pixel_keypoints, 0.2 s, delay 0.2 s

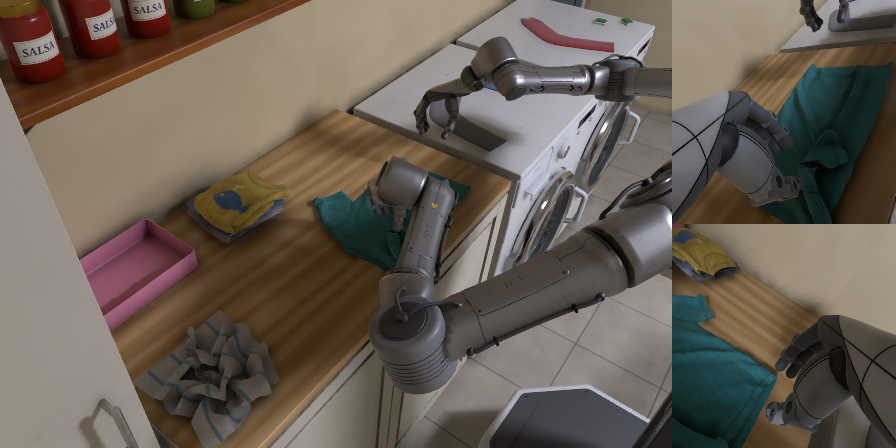R 246 -234 1439, -10 85 52, -87 -32 37, 39, tips 14 23 134, 25 78 136, 6 78 135, -12 79 132. L 125 -15 1241, 13 68 73, 28 68 -68, 35, tips 14 -25 134, 24 -76 135, 7 -76 136, -11 -77 132. Base. Camera 915, 0 -75 -67

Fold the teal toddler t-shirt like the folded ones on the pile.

R605291500608366499584355501t500500500i500499500m500500500r500499500 L558428508564500509558478505t500500500i500501500m500500500r500500500 B500500500
